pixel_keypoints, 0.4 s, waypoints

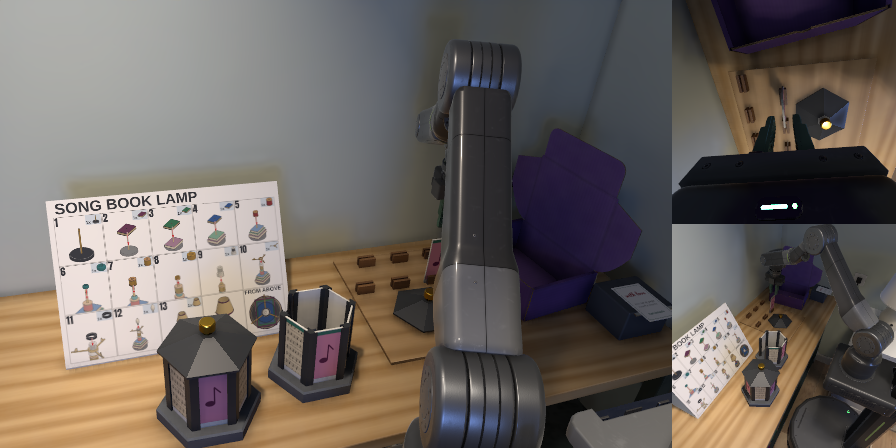R 237 4 1334, -9 84 54, 32 53 -78, 24. Base. Camera 1633, 8 -85 -52

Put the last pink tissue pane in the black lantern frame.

R619430501603494501613510502 B500500500
